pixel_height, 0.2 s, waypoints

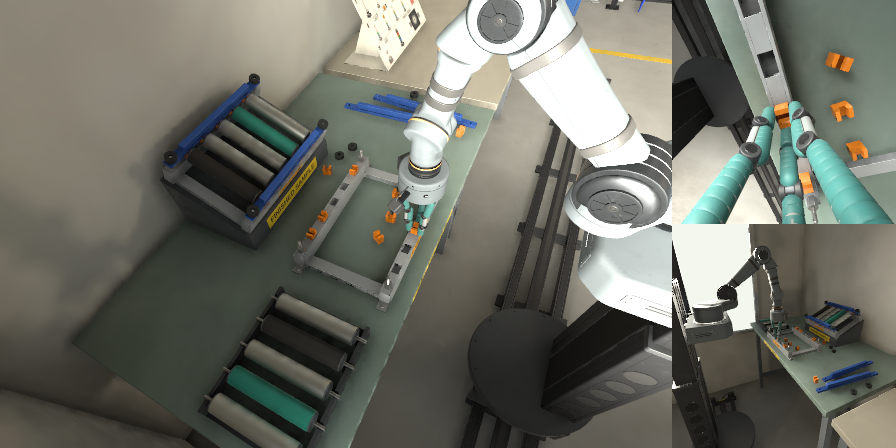R 126 734 528, 0 100 0, -100 0 3, 19. Base. Camera 799, -8 80 60, 100 10 0

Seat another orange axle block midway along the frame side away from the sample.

R415225065500500500511 B500501500
